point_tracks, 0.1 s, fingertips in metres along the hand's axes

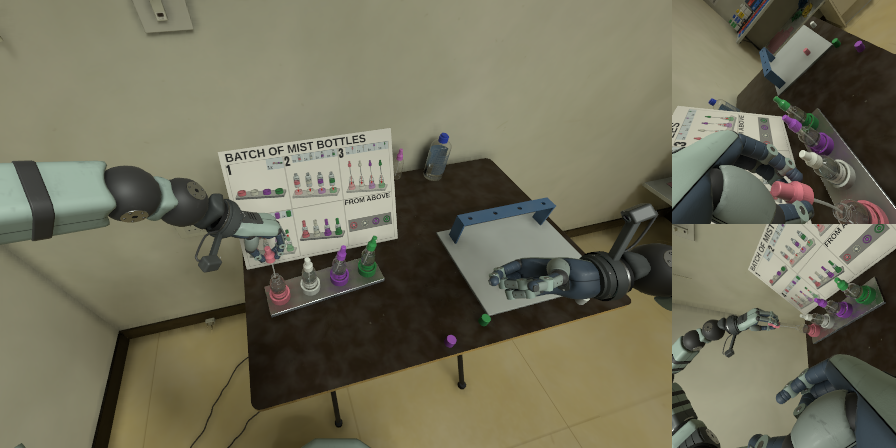R 229 76 382, -82 14 -55, -55 3 83, 22, tips 13 16 105, 13 63 106, 5 37 62, -8 34 55. L -130 60 583, 1 68 74, -87 37 -33, 14, tips 13 -24 104, 20 -51 105, 4 -51 105, -8 -36 46. Base. Head 0 48. Camera 661, 0 -67 -75
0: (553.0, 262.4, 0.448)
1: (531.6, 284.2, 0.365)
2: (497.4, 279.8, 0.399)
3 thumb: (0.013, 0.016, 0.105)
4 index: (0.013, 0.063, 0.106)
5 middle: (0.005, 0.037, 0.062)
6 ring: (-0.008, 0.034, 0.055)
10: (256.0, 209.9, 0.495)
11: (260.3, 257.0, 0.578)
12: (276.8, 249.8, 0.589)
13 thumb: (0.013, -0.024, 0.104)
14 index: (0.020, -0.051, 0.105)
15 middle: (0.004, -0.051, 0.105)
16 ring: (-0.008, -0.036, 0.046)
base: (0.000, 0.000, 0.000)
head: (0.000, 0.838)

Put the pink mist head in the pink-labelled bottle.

0: (553.2, 262.5, 0.448)
1: (531.9, 284.4, 0.364)
2: (497.5, 280.0, 0.399)
3 thumb: (0.013, 0.017, 0.105)
4 index: (0.013, 0.064, 0.106)
10: (257.5, 215.9, 0.505)
11: (264.9, 259.7, 0.591)
12: (274.3, 255.6, 0.597)
13 thumb: (0.014, -0.036, 0.101)
14 index: (0.019, -0.044, 0.103)
15 middle: (0.004, -0.046, 0.103)
16 ring: (-0.008, -0.035, 0.047)
